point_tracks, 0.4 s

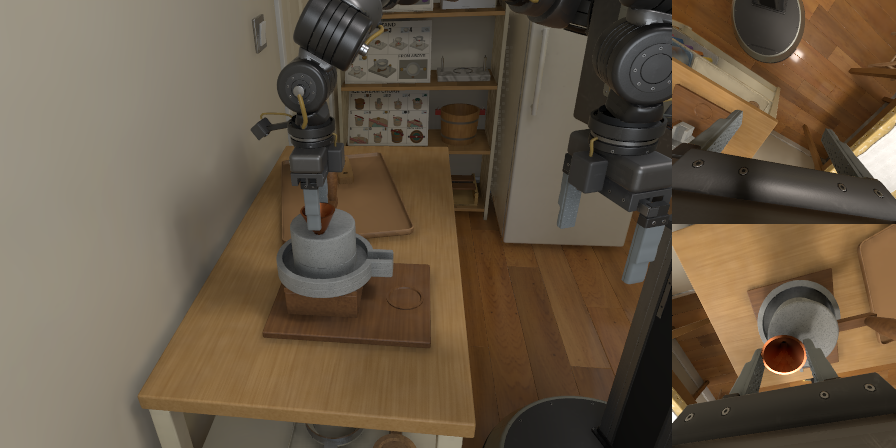R -29 -18 829, 5 86 50, 16 -50 85, 53. L 303 22 601, 5 86 50, 22 48 -85, 110. Camera 605, -5 -86 -51
0: (311.5, 140.5, 0.768)
1: (312.6, 223.0, 0.798)
2: (321.0, 200.7, 0.859)
10: (620.1, 144.4, 0.541)
11: (637.0, 273.3, 0.546)
12: (563.8, 215.3, 0.657)

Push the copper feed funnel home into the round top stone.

0: (311.7, 145.2, 0.772)
1: (313.5, 224.9, 0.807)
2: (320.5, 206.4, 0.858)
10: (620.1, 144.3, 0.541)
11: (637.0, 273.2, 0.546)
12: (563.8, 215.2, 0.657)
